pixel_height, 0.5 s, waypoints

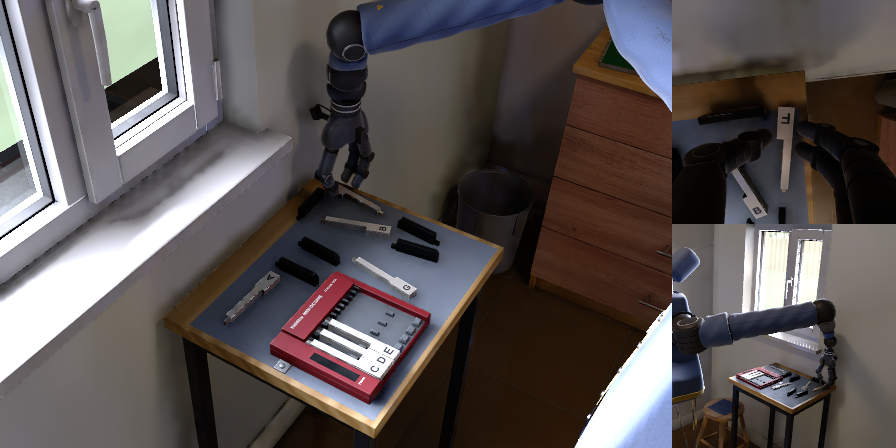R 35 1061 1381, -1 100 0, 67 1 74, 31, tips 0 -27 176, 15 26 178, -15 26 179. Base. Camera 1098, 1 65 76, 100 -2 0

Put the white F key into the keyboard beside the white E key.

R342188020500500500501t500500500i500500500m500500500 B500500500
